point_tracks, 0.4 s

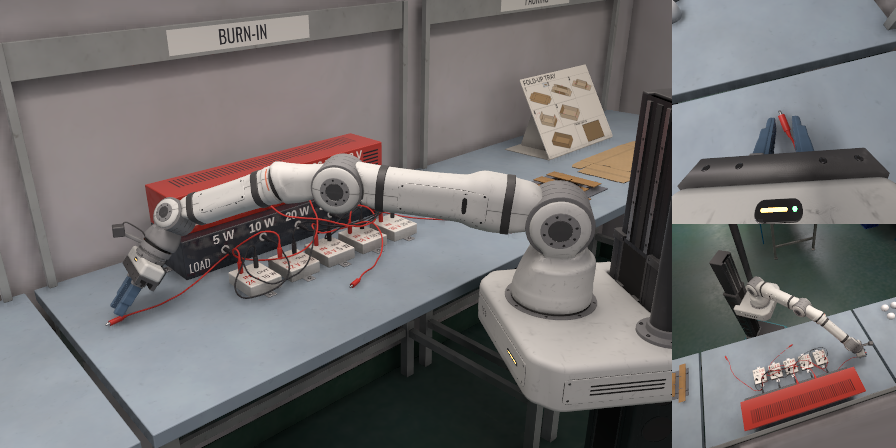R -456 173 1356, -54 84 2, -49 -32 81, 23. Base. Camera 708, -4 -92 -39
0: (148.3, 257.3, 1.354)
1: (120.3, 309.9, 1.339)
2: (115.9, 301.2, 1.373)
base: (0.000, 0.000, 0.000)

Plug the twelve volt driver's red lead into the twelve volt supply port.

0: (145.2, 266.0, 1.357)
1: (117.3, 318.6, 1.342)
2: (112.9, 309.7, 1.376)
